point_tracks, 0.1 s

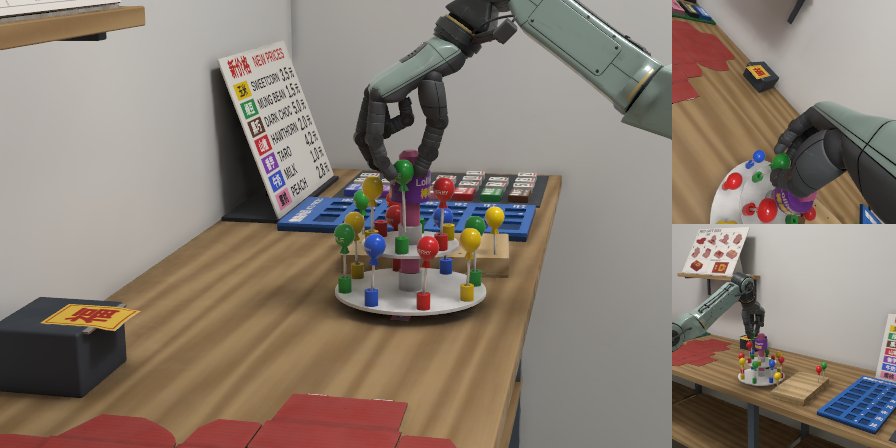R 87 -76 1435, 2 97 24, -100 3 -5, 21, tips 19 37 149, 31 76 150, 8 77 149, -14 52 67. Base. Camera 1324, -2 -97 -24
0: (403.1, 70.0, 1.406)
1: (419.0, 163.6, 1.436)
2: (387.5, 164.4, 1.433)
3: (0.019, 0.037, 0.149)
4: (0.031, 0.076, 0.150)
5: (0.008, 0.077, 0.149)
6: (-0.014, 0.052, 0.067)
base: (0.000, 0.000, 0.000)

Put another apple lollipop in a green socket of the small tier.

0: (403.2, 70.6, 1.406)
1: (413.1, 164.4, 1.435)
2: (393.4, 164.9, 1.434)
3: (0.019, 0.043, 0.147)
4: (0.030, 0.072, 0.149)
5: (0.008, 0.073, 0.149)
6: (-0.013, 0.052, 0.068)
